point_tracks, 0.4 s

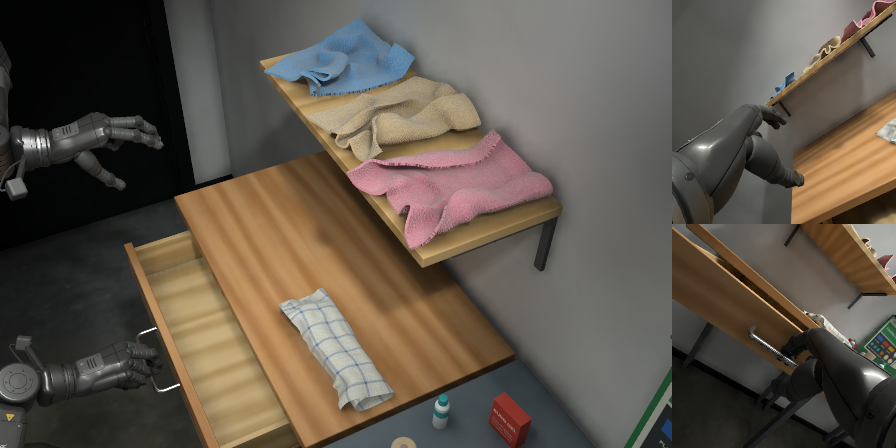R -341 266 1312, 48 44 76, 73 -68 -7, 30, tips 15 24 124, 24 69 125, 6 69 125, -10 40 66, -21 39 60. L -332 -103 1229, 65 36 67, -67 69 27, 85, tips 15 3 125, 24 -96 126, 7 -97 125, -10 -40 66, -21 -39 60. Base. Camera 1771, -1 -73 -68
0: (93.2, 352.8, 1.221)
1: (132.5, 382.8, 1.314)
2: (152.8, 363.9, 1.310)
3: (0.015, 0.024, 0.124)
4: (0.024, 0.069, 0.125)
5: (0.006, 0.069, 0.125)
6: (-0.010, 0.040, 0.066)
7: (-0.021, 0.039, 0.060)
10: (70.8, 128.9, 1.148)
11: (116.5, 183.5, 1.243)
12: (153.9, 138.2, 1.215)
13: (0.015, 0.003, 0.125)
14: (0.024, -0.096, 0.126)
15: (0.007, -0.097, 0.125)
16: (-0.010, -0.040, 0.066)
17: (-0.021, -0.039, 0.060)
base: (0.000, 0.000, 0.000)

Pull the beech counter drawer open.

0: (86.3, 355.4, 1.217)
1: (126.6, 385.0, 1.310)
2: (146.4, 366.5, 1.306)
4: (0.023, 0.067, 0.125)
6: (-0.010, 0.039, 0.065)
7: (-0.021, 0.039, 0.059)
10: (70.9, 129.0, 1.148)
11: (116.5, 183.5, 1.243)
12: (154.1, 138.1, 1.215)
15: (0.007, -0.096, 0.125)
16: (-0.010, -0.040, 0.065)
17: (-0.021, -0.039, 0.059)
